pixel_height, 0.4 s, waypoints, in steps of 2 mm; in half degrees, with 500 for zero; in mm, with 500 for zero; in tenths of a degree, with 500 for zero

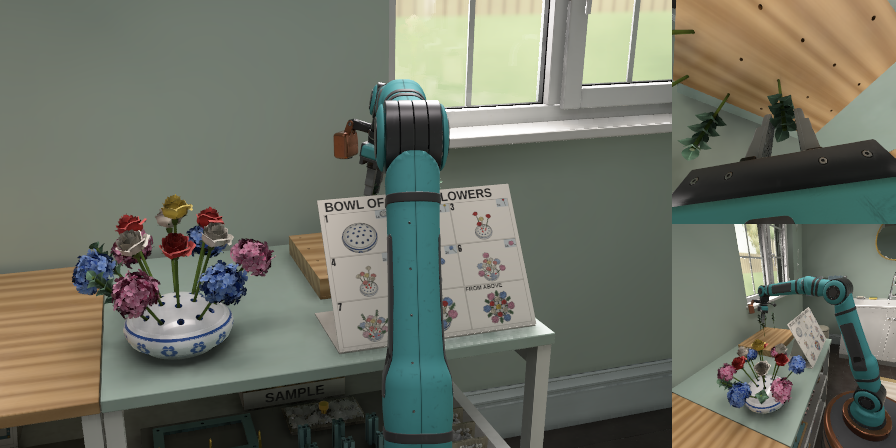R 84 474 1773, -17 98 9, -49 0 -87, 29. Base. Camera 1423, 0 30 95, 100 1 0

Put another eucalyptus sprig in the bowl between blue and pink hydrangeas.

R371181484500500500496 B500500500
